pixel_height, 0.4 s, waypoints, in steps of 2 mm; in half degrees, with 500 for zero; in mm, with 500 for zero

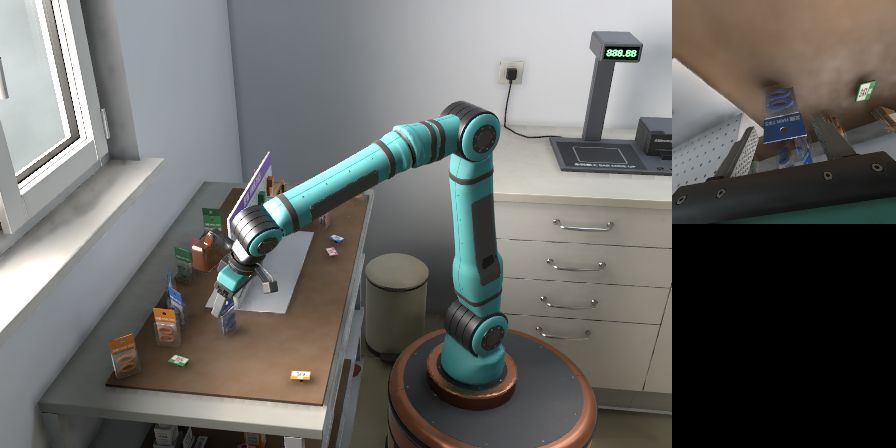R -255 853 1217, -38 91 18, -43 0 -90, 70. Camera 1768, -1 48 88, 100 1 0

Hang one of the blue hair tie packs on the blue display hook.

R226302455500501501500
